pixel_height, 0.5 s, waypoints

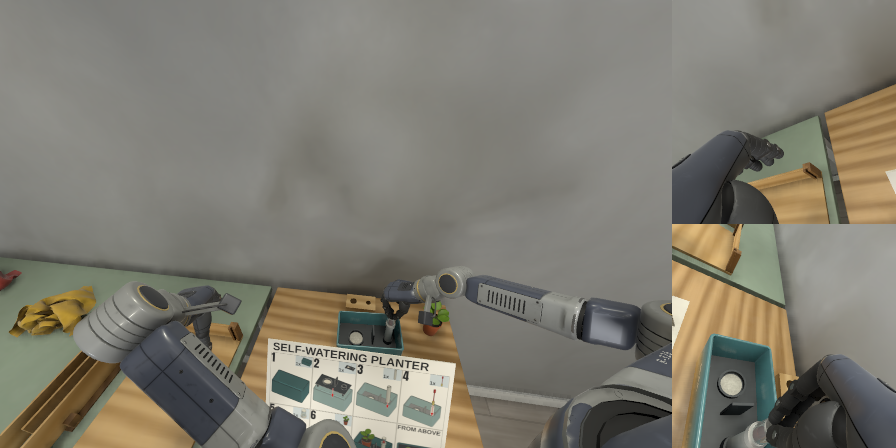R 165 630 413, -1 100 1, -82 -1 57, 0, tips 16 37 125, 21 52 125, 4 53 125, -10 40 66, -21 39 59. L -254 466 276, 0 100 0, 21 0 -98, 96, tips 15 12 123, 21 -106 124, 4 -106 125, -13 -107 122, -28 -104 102. Base. Camera 816, 0 59 81, 100 0 0

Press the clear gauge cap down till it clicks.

R393319163499500499501t498505498i499504501m500502501r500500500l501500500 L212325351500500500500 B500500500
